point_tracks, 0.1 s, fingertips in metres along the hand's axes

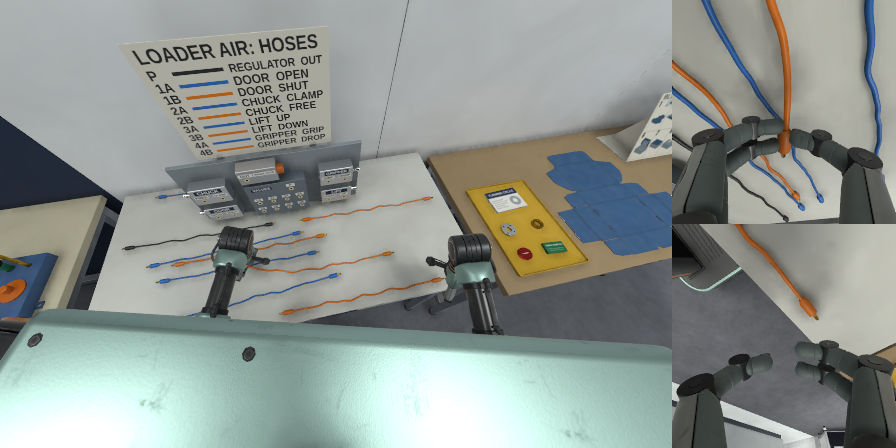R 354 194 694, 22 58 78, 46 -77 44, 21, tips 0 -20 129, 12 19 131, -12 19 131. L -312 147 781, -24 44 87, -24 84 -49, 6, tips 0 13 130, 12 -8 131, -12 -12 131. Base. Camera 787, 0 -50 -86
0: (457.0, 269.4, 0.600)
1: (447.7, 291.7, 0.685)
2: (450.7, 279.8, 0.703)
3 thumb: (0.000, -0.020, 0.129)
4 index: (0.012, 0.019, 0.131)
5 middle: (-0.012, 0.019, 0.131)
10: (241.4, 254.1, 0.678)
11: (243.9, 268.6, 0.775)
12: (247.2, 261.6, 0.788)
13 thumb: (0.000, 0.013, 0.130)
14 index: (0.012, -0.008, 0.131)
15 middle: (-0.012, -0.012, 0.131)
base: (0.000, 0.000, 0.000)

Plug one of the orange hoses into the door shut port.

0: (457.1, 269.4, 0.600)
1: (447.7, 291.8, 0.684)
2: (450.7, 279.8, 0.703)
10: (237.2, 247.4, 0.684)
11: (241.2, 259.5, 0.787)
12: (245.1, 254.8, 0.796)
13 thumb: (0.000, -0.001, 0.121)
14 index: (0.012, 0.003, 0.124)
15 middle: (-0.012, 0.001, 0.125)
